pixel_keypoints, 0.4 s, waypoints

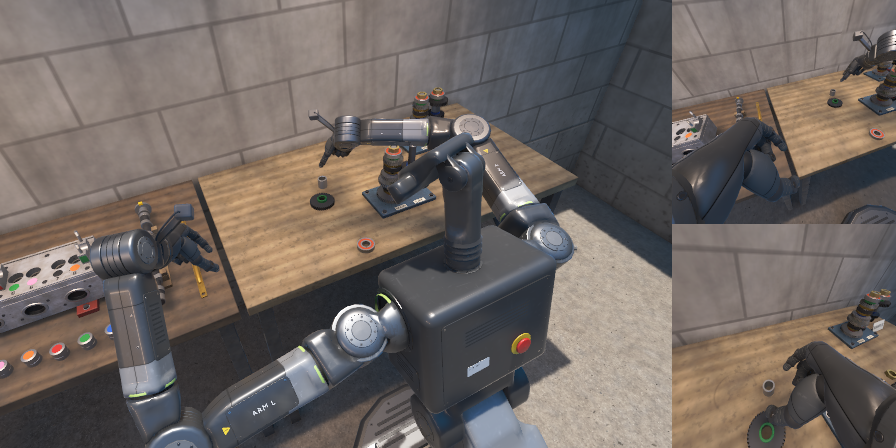R -30 -208 1261, -42 54 72, 34 -64 68, 38, tips 16 11 124, 15 85 126, 7 43 74, -10 40 66, -21 39 59. L -255 67 819, 49 47 73, 44 59 -68, 26, tips 15 -18 125, 15 -75 125, 7 -43 74, -10 -40 66, -22 -39 59. Base. Camera 842, -5 -74 -67

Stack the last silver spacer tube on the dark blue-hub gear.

R499385569482425573489415563t500512499i501488499m500500498r500500498l500500499 L326507500376557503371538498t500500500i500501500m500500500r500500500l500500499
